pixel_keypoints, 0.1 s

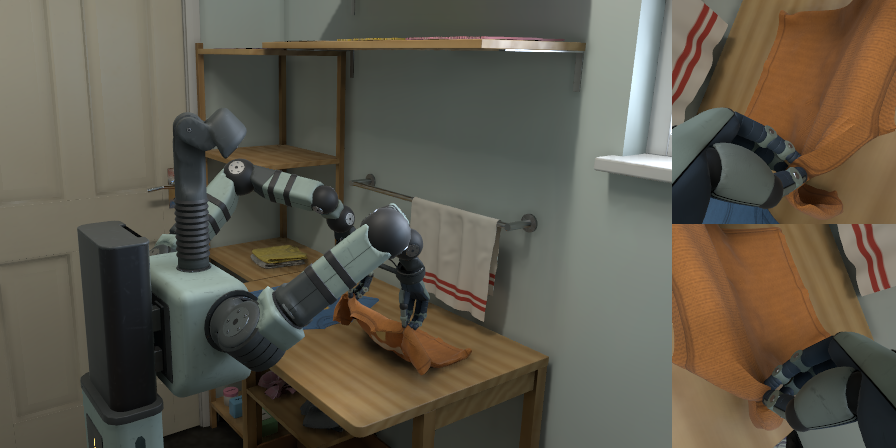R 159 228 1490, -21 98 -4, 55 15 82, 0, tips 13 37 102, 19 48 105, 4 46 104, -10 43 102. L 42 180 1653, -34 93 15, -90 -28 -32, 0, tips 14 -36 103, 18 -48 105, 3 -47 105, -10 -43 102. Base. Camera 726, 1 -97 -25

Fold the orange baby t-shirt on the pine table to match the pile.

R575579500560656496564657496t502513494i498489496m499498499r500500500 L529549497507611496514615496t501486494i499511496m500505498r500500500 B500500500
